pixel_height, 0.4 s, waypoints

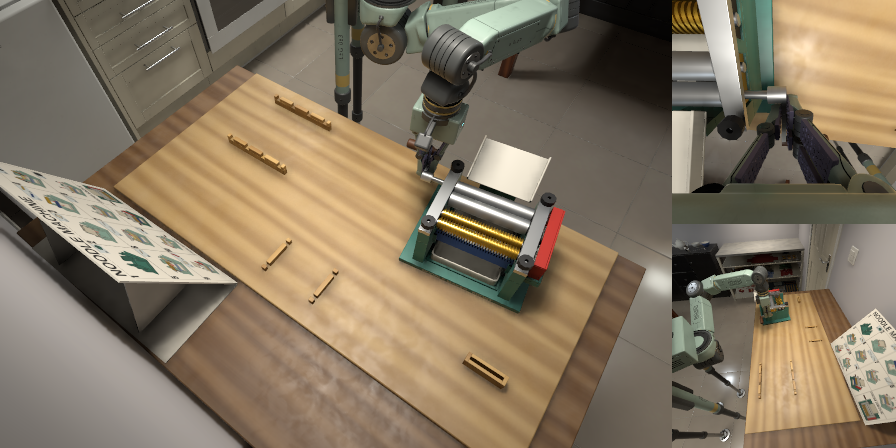R 159 666 577, 0 100 0, -88 0 47, 5. Base. Camera 795, -3 83 55, 100 3 0

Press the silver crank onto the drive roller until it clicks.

R429164129500500500495 B500500500
